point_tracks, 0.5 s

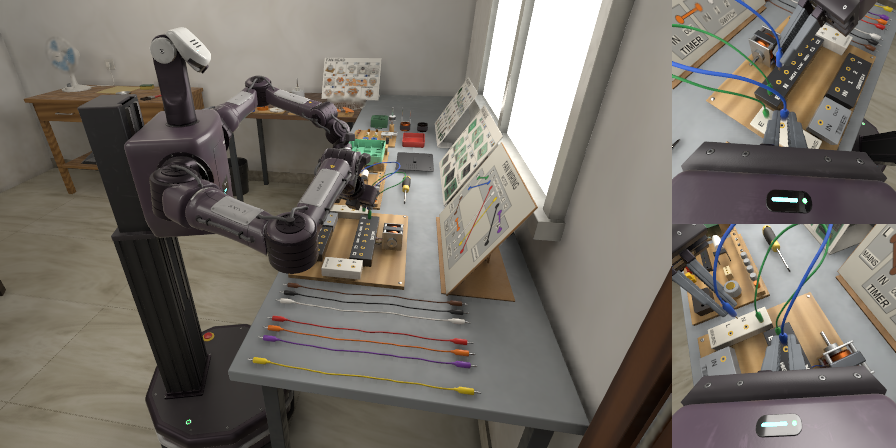R 95 -59 1180, 37 30 88, 86 25 -44, 10. L 53 -113 1276, 23 95 -23, -95 17 -25, 10. Base. Camera 657, -1 -86 -50
0: (353.6, 188.7, 1.074)
1: (362.0, 202.6, 1.186)
2: (370.9, 204.8, 1.173)
10: (342.7, 155.1, 1.304)
11: (346.9, 189.0, 1.272)
12: (355.5, 187.7, 1.280)
base: (0.000, 0.000, 0.000)

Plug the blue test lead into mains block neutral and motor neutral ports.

0: (353.7, 188.6, 1.074)
1: (363.6, 202.8, 1.184)
2: (369.5, 204.3, 1.176)
10: (343.5, 155.1, 1.303)
11: (349.0, 188.8, 1.273)
12: (354.8, 187.9, 1.278)
